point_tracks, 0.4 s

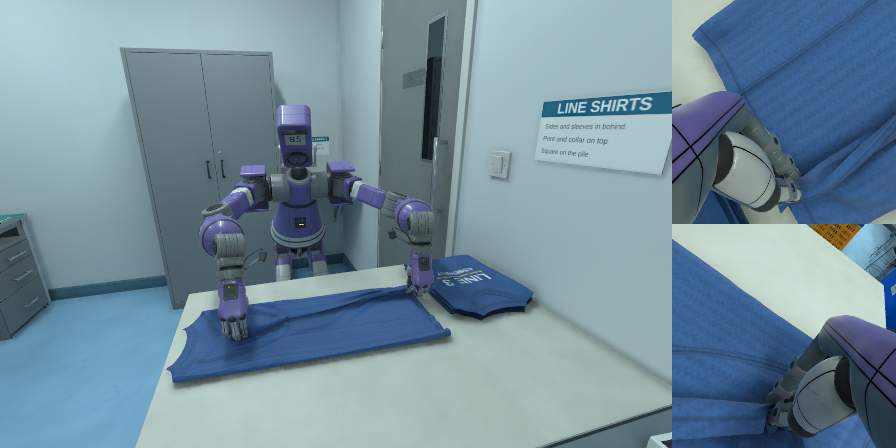R -238 277 809, 0 90 43, 20 42 -89, 0, tips 15 37 125, 22 51 126, 6 50 125, -13 47 122. L 234 206 1002, -8 66 75, -18 -75 64, 0, tips 15 -37 125, 22 -50 126, 6 -51 126, -13 -47 122. Base. Camera 1334, -2 -95 -30
0: (235.0, 293.8, 0.758)
1: (241.4, 329.3, 0.818)
2: (240.9, 335.0, 0.801)
3: (0.015, 0.037, 0.125)
4: (0.022, 0.051, 0.126)
5: (0.006, 0.050, 0.125)
6: (-0.013, 0.047, 0.122)
10: (420.4, 267.3, 0.912)
11: (408.5, 285.7, 1.009)
12: (410.6, 291.3, 0.996)
13: (0.015, -0.037, 0.125)
14: (0.022, -0.050, 0.126)
15: (0.006, -0.051, 0.126)
16: (-0.013, -0.047, 0.122)
base: (0.000, 0.000, 0.000)

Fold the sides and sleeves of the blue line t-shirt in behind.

0: (235.1, 293.8, 0.758)
1: (241.4, 329.2, 0.818)
2: (240.9, 334.9, 0.801)
3: (0.019, 0.075, 0.105)
4: (0.018, 0.029, 0.115)
5: (0.005, 0.040, 0.120)
6: (-0.013, 0.048, 0.122)
10: (420.8, 267.8, 0.909)
11: (408.8, 286.1, 1.006)
12: (410.9, 291.8, 0.993)
13: (0.020, -0.076, 0.105)
14: (0.018, -0.028, 0.114)
15: (0.005, -0.039, 0.120)
16: (-0.013, -0.048, 0.122)
